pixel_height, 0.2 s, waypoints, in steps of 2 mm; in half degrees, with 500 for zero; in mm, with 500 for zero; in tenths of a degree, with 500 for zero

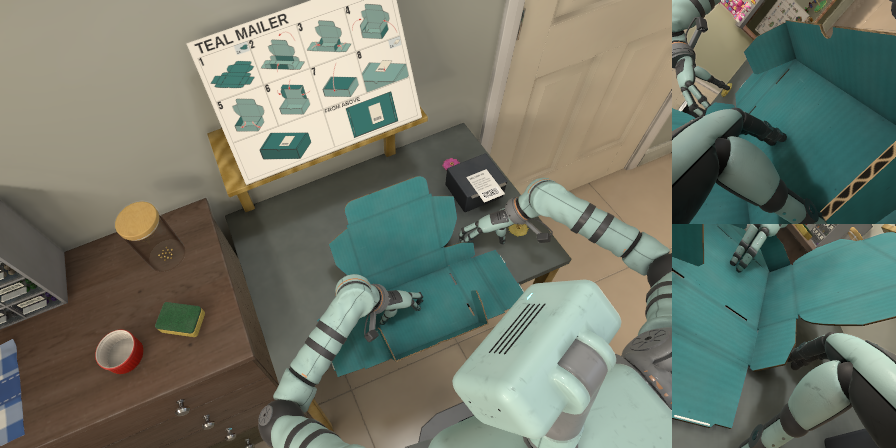R 243 1083 619, -13 99 0, -99 -13 2, 81, tips 13 -11 103, 17 90 104, 4 90 105. L 25 1103 442, 2 100 1, -93 2 -37, 81, tips 13 9 104, 17 -84 106, 4 -90 104. Base. Camera 1876, -10 84 54, 99 12 0

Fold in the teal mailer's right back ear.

R487249397502486496500t500500500i500500501 L400314382499500501499t500501500i500495498m500501501 B500500500
